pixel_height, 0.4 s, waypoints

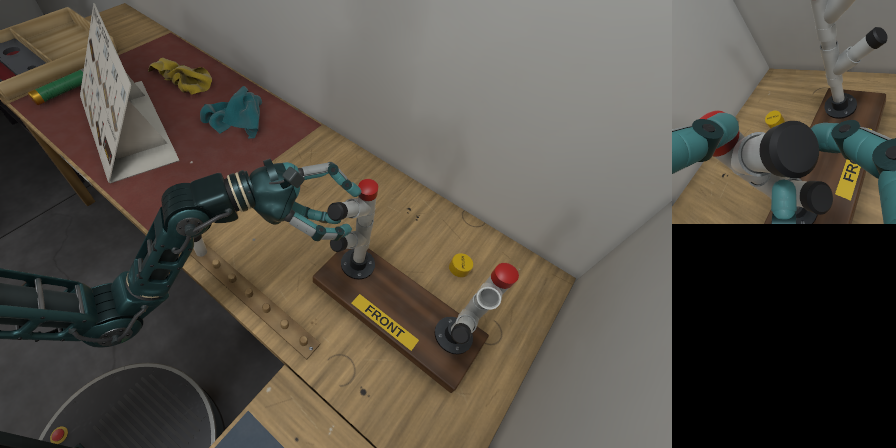R 38 519 391, 90 43 -2, -36 72 -59, 53, tips 0 -44 153, 25 14 153, -27 16 152. Base. Camera 832, 5 81 58, 100 -6 0

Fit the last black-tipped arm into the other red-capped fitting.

R307207325497493505524t500494499i514508499m488507500 B500500500
